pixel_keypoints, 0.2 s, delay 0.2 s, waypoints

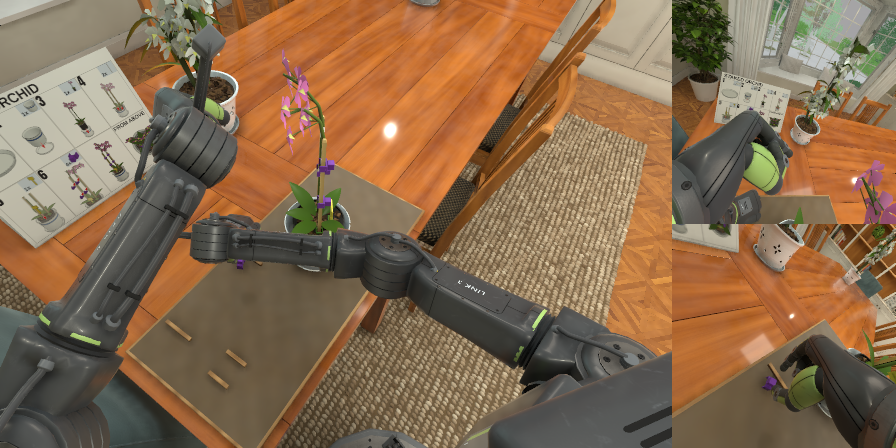R -220 59 850, -8 60 80, 12 -79 60, 13, tips 15 27 124, 15 67 125, 7 43 74, -10 40 66, -21 39 60. L -183 -173 580, 26 -26 93, 93 32 -17, 0, tips 21 -44 80, 18 -47 124, 6 -44 74, -10 -40 66, -22 -38 60. Base. Camera 1573, 7 -60 -80

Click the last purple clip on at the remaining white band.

R397503536402560530407538534t499500500i500500500m500500498r500500500l500500500 L324326500384330500372325500t500500500i500500500m500500500r500500500l500500501 B500500500
